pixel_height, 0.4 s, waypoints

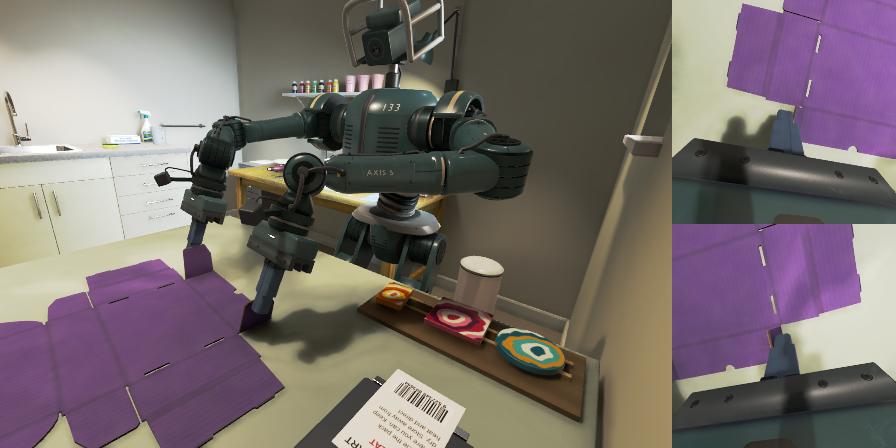R -293 280 612, -24 94 -24, -69 1 72, 0. L -103 278 417, -29 91 -29, -70 1 72, 0. Base. Camera 342, 1 32 95, 100 -4 0

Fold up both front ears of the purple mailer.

R200262046500500500501 L248302047500500500501 B500500500
